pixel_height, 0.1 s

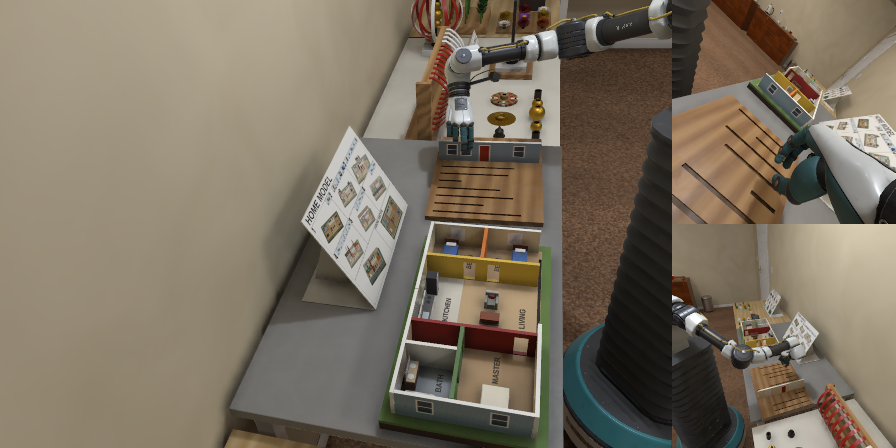R 265 936 1473, -1 99 -13, -9 -13 -99, 14, tips 15 32 124, 24 61 125, 6 62 125, -10 40 66, -21 39 59. Base. Camera 1078, -7 62 78, 99 12 0

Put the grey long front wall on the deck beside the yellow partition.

R465144142500500500500t500500500m500500500r500500499l501500499 B485497454
